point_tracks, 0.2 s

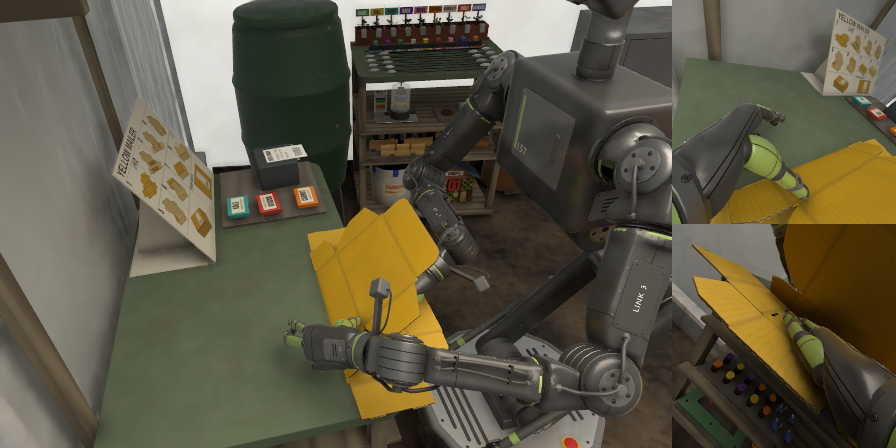R 116 217 1004, -33 87 37, -79 -4 -61, 28, tips 56 104 74, 27 141 99, 5 151 104, -17 142 100, -40 123 85. L -23 185 877, -6 -2 100, 99 -9 6, 96, tips 16 15 122, 24 -104 125, 6 -106 125, -10 -40 66, -21 -39 59. Base. Camera 1504, -3 -81 -59
0: (413.0, 279.5, 0.959)
1: (398.8, 325.7, 1.019)
2: (382.3, 327.7, 0.990)
3: (0.056, 0.104, 0.074)
4: (0.027, 0.141, 0.099)
5: (0.005, 0.151, 0.104)
6: (-0.017, 0.142, 0.100)
7: (-0.040, 0.123, 0.085)
10: (325.0, 341.7, 0.757)
11: (353.8, 321.0, 0.880)
12: (290.6, 327.3, 0.874)
13: (0.016, 0.015, 0.122)
14: (0.024, -0.104, 0.125)
15: (0.006, -0.106, 0.125)
16: (-0.010, -0.040, 0.066)
17: (-0.021, -0.039, 0.059)
base: (0.000, 0.000, 0.000)

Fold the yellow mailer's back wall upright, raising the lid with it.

0: (412.8, 282.7, 0.967)
1: (396.3, 328.9, 1.021)
2: (385.7, 330.3, 1.003)
3: (0.056, 0.104, 0.075)
4: (0.027, 0.135, 0.105)
5: (0.005, 0.138, 0.116)
6: (-0.016, 0.134, 0.107)
7: (-0.040, 0.123, 0.086)
10: (330.2, 332.6, 0.767)
11: (359.0, 324.3, 0.889)
12: (296.3, 329.7, 0.882)
13: (0.011, 0.013, 0.122)
14: (0.024, -0.106, 0.125)
